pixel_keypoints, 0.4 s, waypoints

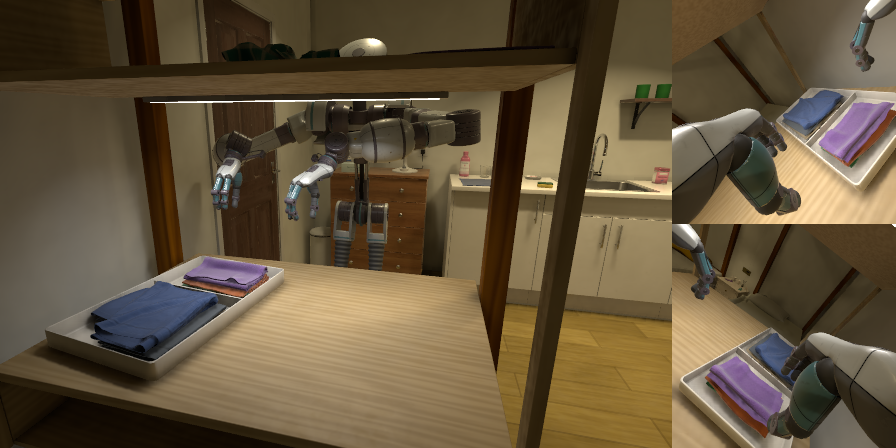R -382 -73 1354, -4 99 11, -20 10 -98, 70, tips 21 13 153, 30 103 155, 6 103 154. L -106 -34 1227, -8 99 14, 65 -5 76, 70, tips 21 -13 153, 30 -103 155, 6 -103 155. Base. Camera 1383, 0 -96 -27

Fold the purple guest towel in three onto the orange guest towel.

R411414532418461542404463520t500482500i500517500m500517500 L492426519501478530478482509t500518500i500483500m500482500 B499500500
